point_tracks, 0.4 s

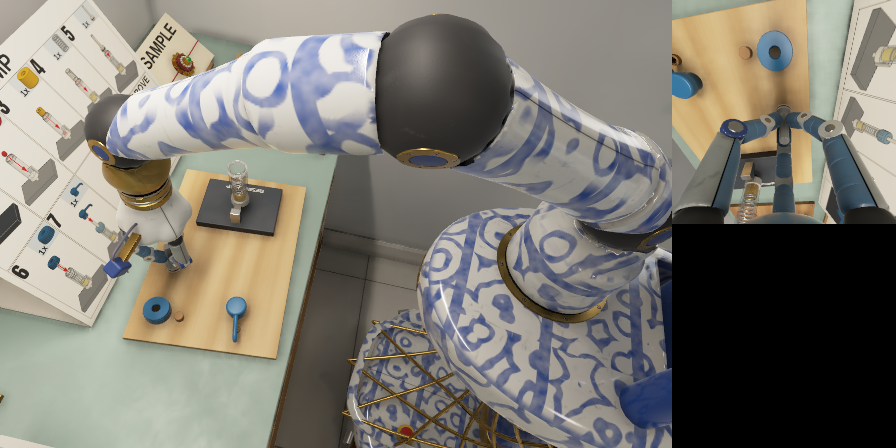R -248 45 665, -13 56 82, -71 -62 32, 5, tips 0 -10 146, 9 5 146, -9 5 146. Base. Camera 653, 12 -56 -82
0: (151.4, 205.6, 0.566)
1: (173.5, 258.6, 0.661)
2: (163.5, 247.8, 0.668)
3: (0.000, -0.010, 0.146)
4: (0.009, 0.005, 0.146)
5: (-0.009, 0.005, 0.146)
base: (0.000, 0.000, 0.000)

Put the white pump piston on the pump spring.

0: (162.5, 168.7, 0.544)
1: (182.7, 227.9, 0.639)
2: (174.3, 219.3, 0.645)
3: (0.000, -0.003, 0.142)
4: (0.000, -0.001, 0.141)
5: (0.000, 0.001, 0.141)
